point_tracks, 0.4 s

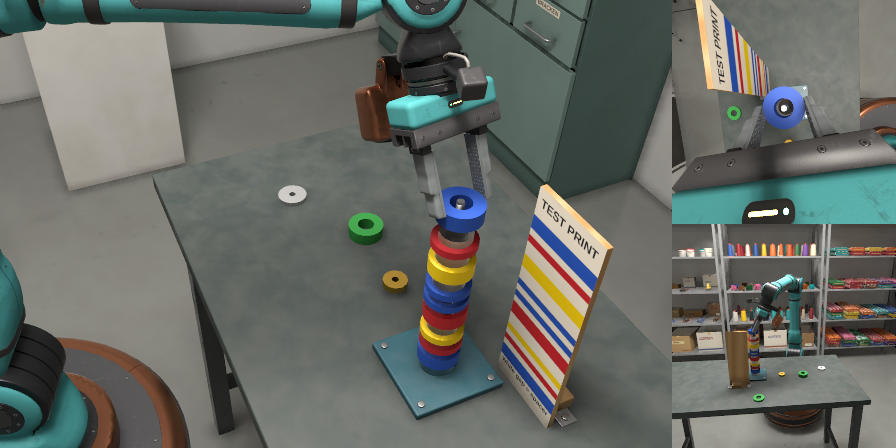R 135 -30 817, 22 92 31, -85 34 -40, 54. Camera 812, 1 -75 -66
0: (438.3, 88.6, 0.780)
1: (484.4, 185.2, 0.832)
2: (431.2, 207.1, 0.803)

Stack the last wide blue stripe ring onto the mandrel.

0: (435.7, 106.3, 0.795)
1: (485.9, 198.3, 0.849)
2: (423.3, 224.6, 0.814)
